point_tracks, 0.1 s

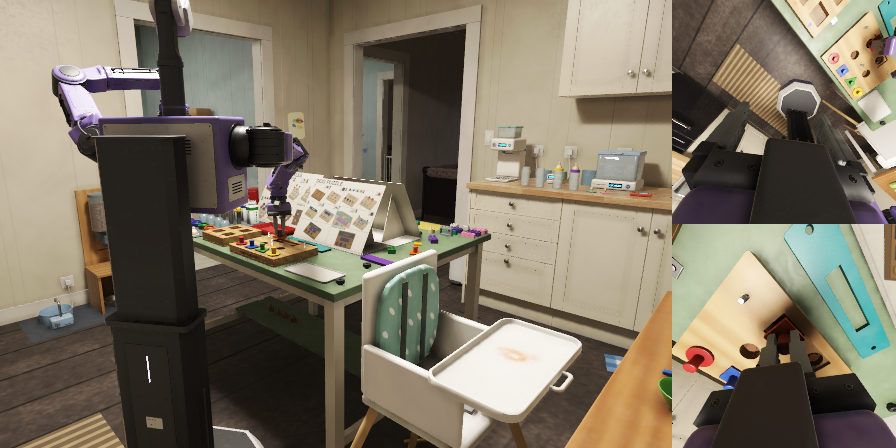R -236 33 1791, 0 97 23, 97 -5 23, 19. L -600 -324 1613, 0 97 23, 98 4 -18, 94. Base. Camera 504, 0 -97 -22
0: (277.7, 202.6, 1.763)
1: (273.9, 231.1, 1.786)
2: (283.2, 230.6, 1.795)
10: (172.6, 103.8, 1.586)
11: (189.4, 136.8, 1.603)
12: (161.7, 136.8, 1.624)
base: (0.000, 0.000, 0.000)

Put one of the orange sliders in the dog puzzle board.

0: (277.5, 203.6, 1.765)
1: (276.0, 232.0, 1.789)
2: (280.8, 231.7, 1.794)
10: (172.6, 103.8, 1.586)
11: (189.4, 136.9, 1.603)
12: (161.6, 136.8, 1.624)
